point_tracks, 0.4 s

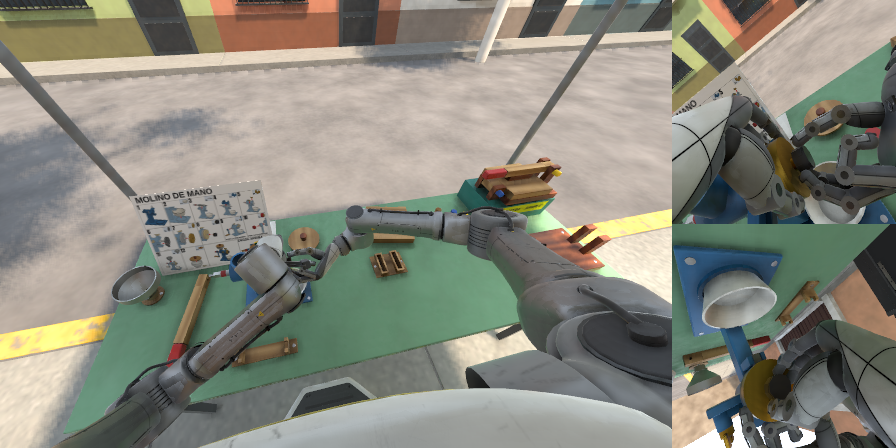R -137 118 679, -99 -10 -11, -9 99 -12, 27, tips 15 27 134, 27 71 135, 7 70 134, -11 47 60. L -163 112 668, -2 57 82, 26 79 -55, 48, tips 11 -6 134, 17 -93 135, 7 -48 68, -11 -47 60. Base. Head -12 49. Camera 759, 0 -66 -75
0: (329.0, 265.3, 0.692)
1: (290.6, 254.1, 0.682)
2: (288.8, 269.9, 0.676)
3: (0.015, 0.027, 0.134)
4: (0.027, 0.071, 0.135)
5: (0.007, 0.070, 0.134)
6: (-0.011, 0.047, 0.060)
10: (271.8, 240.0, 0.570)
11: (281.7, 271.0, 0.650)
12: (278.9, 250.7, 0.687)
13: (0.011, -0.006, 0.134)
14: (0.017, -0.093, 0.135)
15: (0.007, -0.048, 0.068)
16: (-0.011, -0.047, 0.060)
base: (0.000, 0.000, 0.000)
head: (-0.201, 0.852)

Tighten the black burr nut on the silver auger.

0: (328.8, 265.0, 0.692)
1: (290.8, 251.3, 0.684)
2: (288.3, 272.0, 0.676)
3: (0.014, 0.022, 0.134)
4: (0.026, 0.081, 0.135)
5: (0.007, 0.080, 0.135)
6: (-0.011, 0.045, 0.066)
10: (272.2, 241.5, 0.574)
11: (281.7, 269.7, 0.658)
12: (279.5, 254.0, 0.687)
13: (0.013, -0.043, 0.129)
14: (0.019, -0.057, 0.129)
16: (-0.012, -0.047, 0.060)
head: (-0.200, 0.853)
